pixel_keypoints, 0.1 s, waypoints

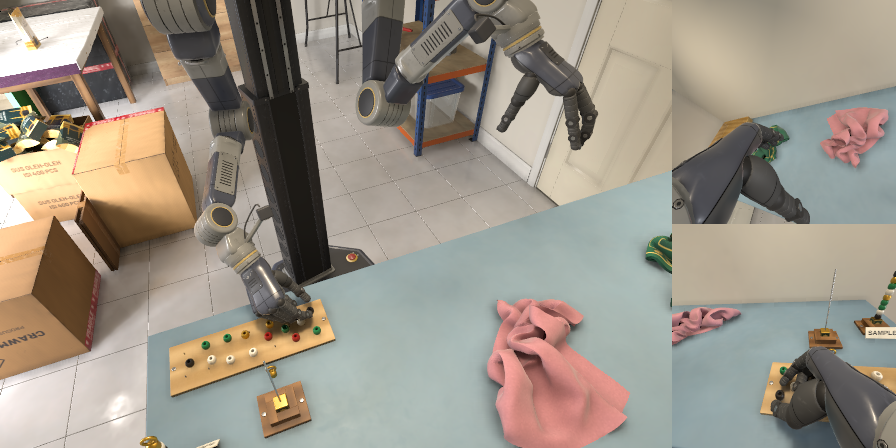R -60 163 782, 69 45 56, 15 68 -72, 12, tips 15 27 124, 15 65 125, 6 44 74, -10 40 66, -22 39 60. L 335 -150 647, 8 78 62, -77 -34 54, 96, tips 15 12 123, 21 -106 124, 4 -106 125, -13 -107 122, -28 -104 102. Base. Camera 1485, -8 -72 -69

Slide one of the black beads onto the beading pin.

R423594507470617504471634510t500500499i499501500m500500500r500500500l500500500 L719250501665352501738375501 B500500500
